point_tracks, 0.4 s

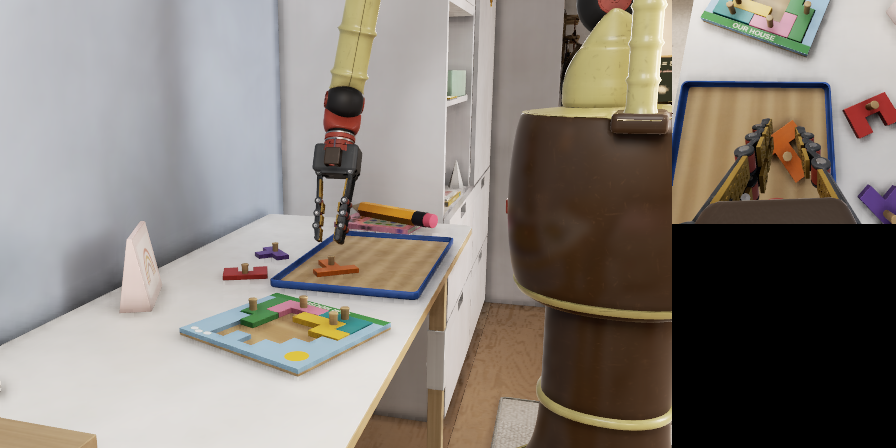R -13 16 1367, -11 97 -21, -97 -5 25, 30. Camera 400, -1 -98 -22
0: (335.0, 173.4, 1.393)
1: (340.4, 231.5, 1.361)
2: (316.5, 230.1, 1.373)

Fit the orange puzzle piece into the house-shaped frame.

0: (337.5, 180.2, 1.420)
1: (342.3, 237.4, 1.390)
2: (319.0, 235.8, 1.403)
